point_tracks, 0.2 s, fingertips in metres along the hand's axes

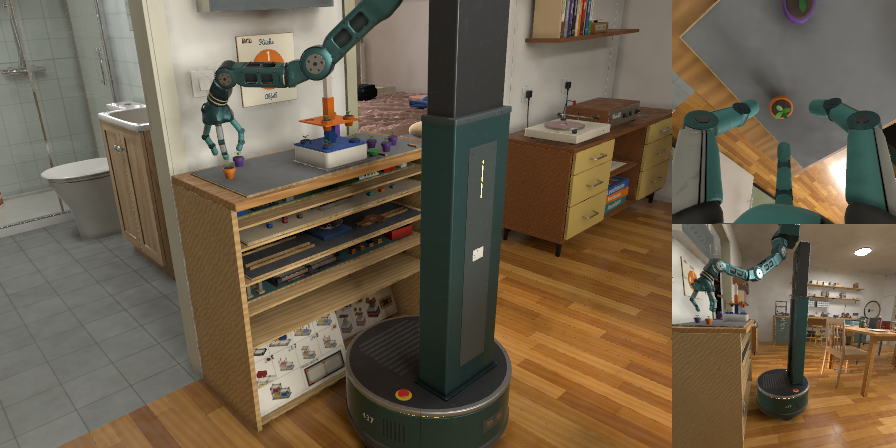R -341 -228 1695, 15 89 43, 91 5 -41, 68, tips 0 -42 153, 36 21 152, -37 21 153. Base. Camera 1307, -4 -93 -37
0: (216.2, 112.1, 1.643)
1: (213.8, 149.9, 1.712)
2: (237.2, 149.7, 1.677)
3 thumb: (0.000, -0.042, 0.153)
4 index: (0.036, 0.021, 0.152)
5 middle: (-0.037, 0.021, 0.153)
base: (0.000, 0.000, 0.000)

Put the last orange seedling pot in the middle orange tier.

0: (216.7, 115.1, 1.646)
1: (215.1, 152.8, 1.714)
2: (236.8, 152.6, 1.681)
3 thumb: (0.000, -0.037, 0.153)
4 index: (0.032, 0.019, 0.152)
5 middle: (-0.032, 0.018, 0.153)
